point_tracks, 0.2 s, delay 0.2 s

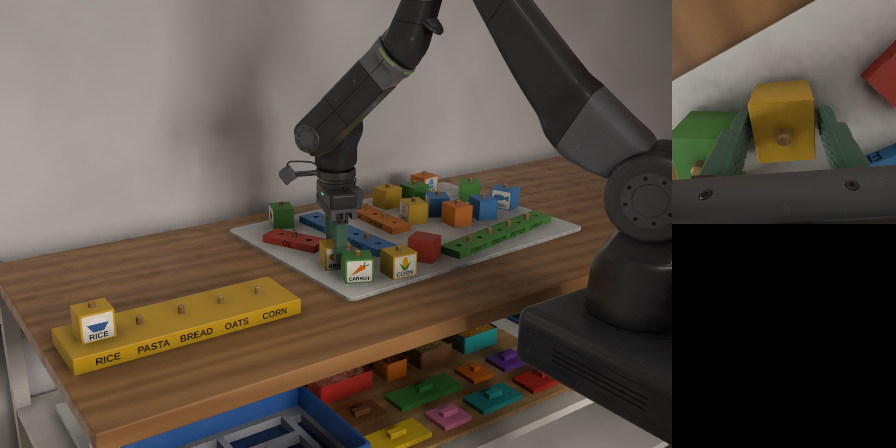R 0 45 1390, 0 94 33, -25 -32 91, 53. Base. Camera 541, 1 -94 -33
0: (335.0, 184.4, 1.350)
1: (340.1, 255.1, 1.357)
2: (330.0, 241.0, 1.424)
base: (0.000, 0.000, 0.000)

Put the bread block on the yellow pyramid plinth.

0: (335.3, 184.9, 1.350)
1: (338.6, 253.6, 1.366)
2: (331.3, 243.1, 1.415)
